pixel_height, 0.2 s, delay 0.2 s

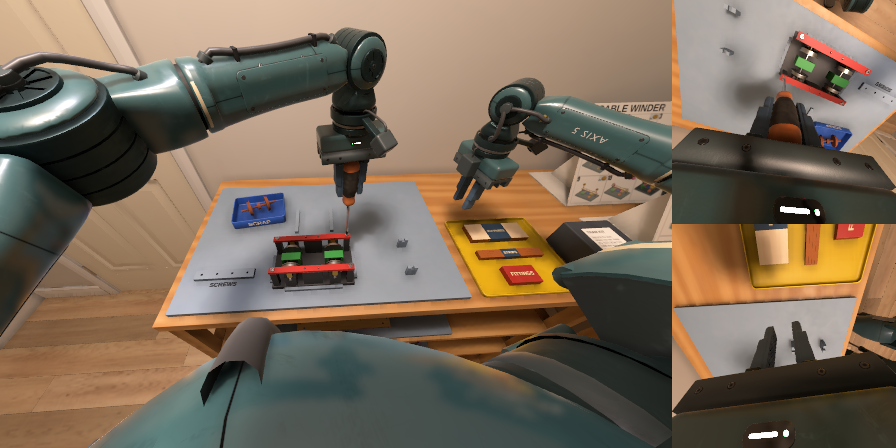R 297 341 397, 1 100 0, 23 -1 -97, 23. L 26 276 355, 0 100 0, -97 0 -23, 29. Base. Head -18 47. Camera 498, 0 73 68, 100 0 0

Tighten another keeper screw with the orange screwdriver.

R463198157 L349186226500556500471 B500500500 E501500
